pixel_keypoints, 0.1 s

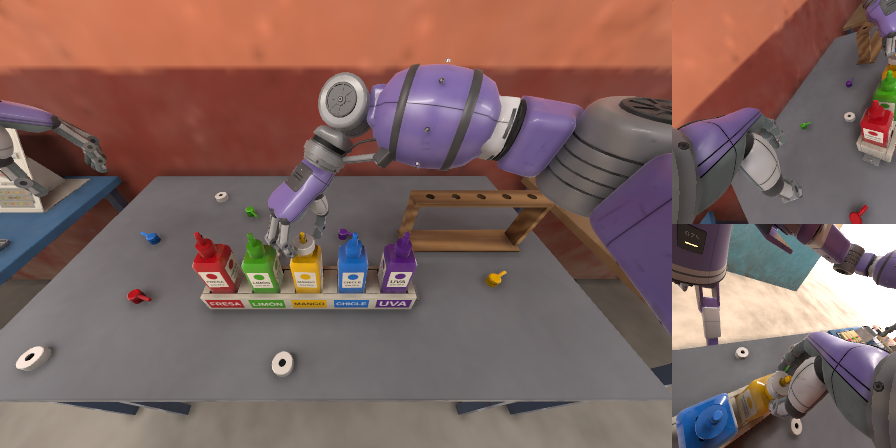R -57 29 398, -1 70 71, -79 43 -43, 43, tips 15 18 124, 24 76 125, 7 76 126, -10 40 66. L -436 -80 367, 0 70 71, -50 61 -61, 65, tips 15 -7 125, 21 -86 126, 4 -87 126, -12 -86 121. Base. Head 0 45. Camera 491, 0 -71 -71

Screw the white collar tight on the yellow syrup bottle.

R459441503476508513458542490t500500500m500499500r500500500 L155305501198448497266409505i500499500m500499500r500500500 B500500500
